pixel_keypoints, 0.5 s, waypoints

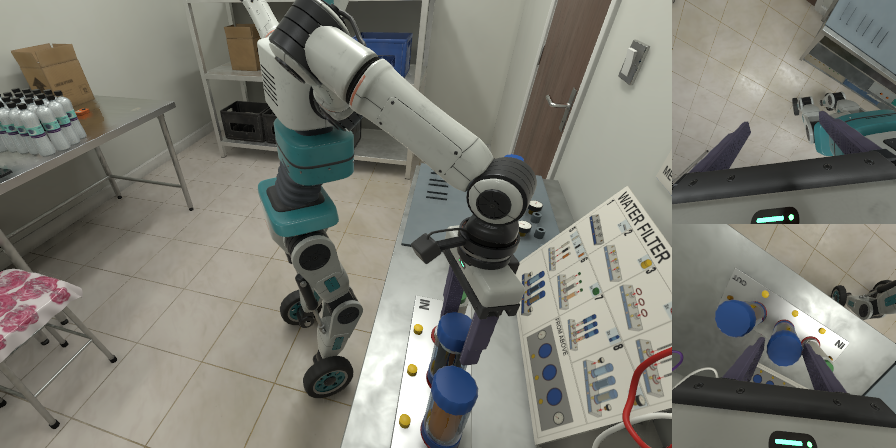R 191 171 546, 2 80 59, -11 -59 80, 71. L -10 -583 1223, 3 80 59, 36 54 -76, 128. Base. Camera 633, -3 -80 -59

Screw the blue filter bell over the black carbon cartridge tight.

R637579502638697505606632495 L495191500 B500500500
